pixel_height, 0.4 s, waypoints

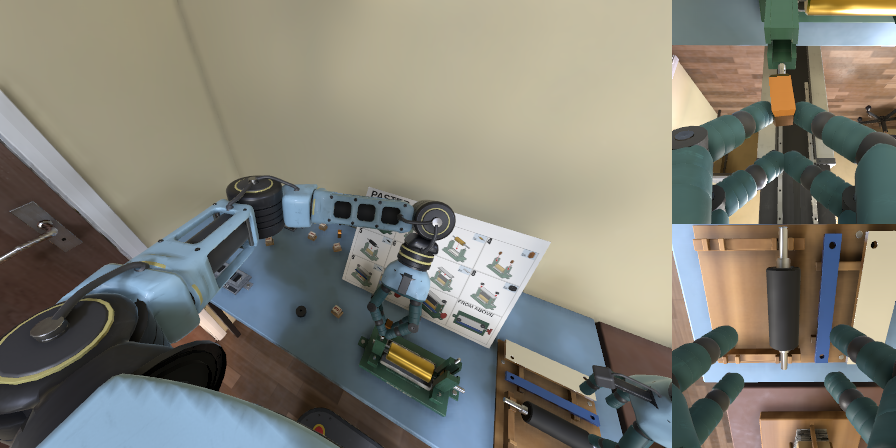R 438 487 35, 0 100 0, 48 0 88, 58, tips 19 -37 131, 19 37 131, -19 37 131, -19 -37 131. L 99 452 169, -29 79 -54, 88 0 -48, 9, tips 18 12 130, 19 -13 130, -19 -6 127, -19 6 127. Base. Camera 639, 0 71 71, 100 0 0

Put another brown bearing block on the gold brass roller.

R606419152500500500501t500500500i500501500m500500500r500500500 L385326182498501496491t500489495i500519491m500510494r500490494 B500500500
